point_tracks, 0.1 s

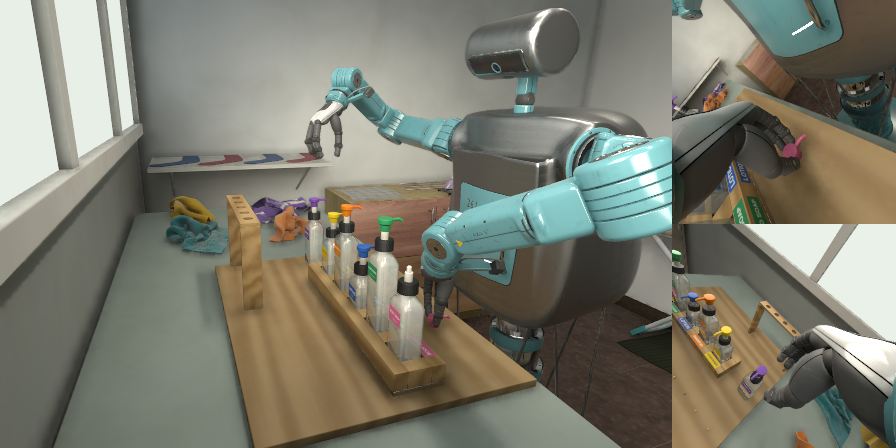R -21 -192 1136, 11 99 12, -79 16 -59, 44, tips 15 17 124, 24 77 125, 6 76 126. L 197 179 848, -2 96 28, -1 28 -96, 19, tips 15 -28 125, 25 -62 126, 7 -63 125. Base. Camera 447, 2 -96 -28
0: (322.0, 105.4, 1.122)
1: (336.4, 150.5, 1.155)
2: (317.2, 151.9, 1.117)
3: (0.015, 0.017, 0.124)
4: (0.024, 0.077, 0.125)
5: (0.006, 0.076, 0.126)
10: (439.0, 256.6, 0.814)
11: (436.0, 317.9, 0.829)
12: (431.7, 308.3, 0.866)
13: (0.015, -0.028, 0.125)
14: (0.025, -0.062, 0.126)
15: (0.007, -0.063, 0.125)
base: (0.000, 0.000, 0.000)

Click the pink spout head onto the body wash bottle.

3: (0.015, 0.018, 0.124)
10: (439.3, 253.1, 0.812)
11: (435.4, 312.7, 0.834)
12: (432.8, 307.1, 0.857)
13: (0.017, -0.045, 0.121)
14: (0.023, -0.053, 0.124)
15: (0.007, -0.058, 0.123)
